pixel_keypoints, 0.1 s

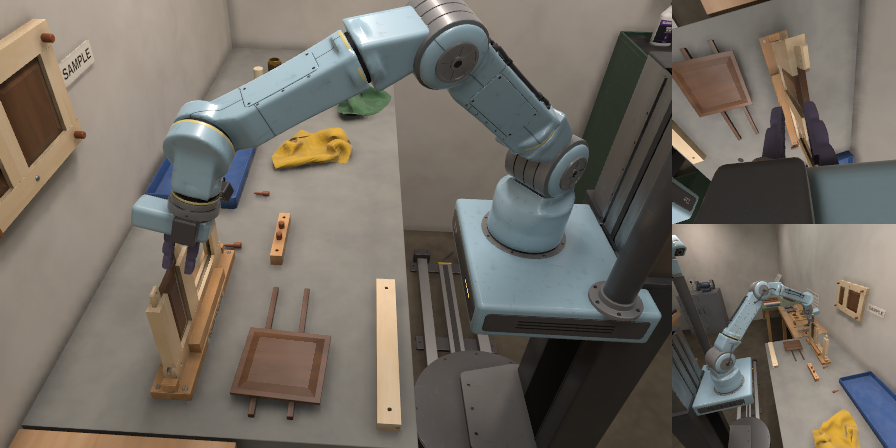R -217 58 759, -25 85 47, -97 -24 -8, 20. Base. Camera 745, 2 -77 -63

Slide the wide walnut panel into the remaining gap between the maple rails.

R393461526386579505356564504 B500500500
